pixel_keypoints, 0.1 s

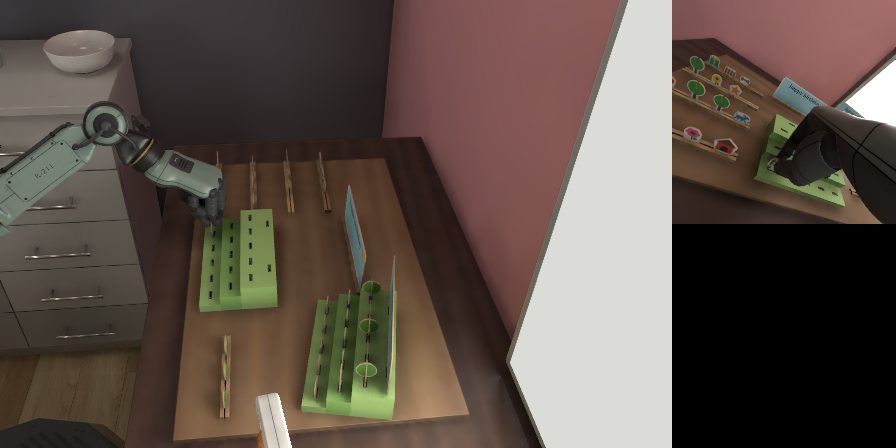R -242 -10 1169, 10 76 64, 99 -2 -13, 0, tips 19 49 148, 22 64 150, 8 54 76, -14 51 67. Base. Camera 797, 3 -78 -63

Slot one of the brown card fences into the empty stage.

R359414501t502512496i502488496m500500500r500499500 B500500500
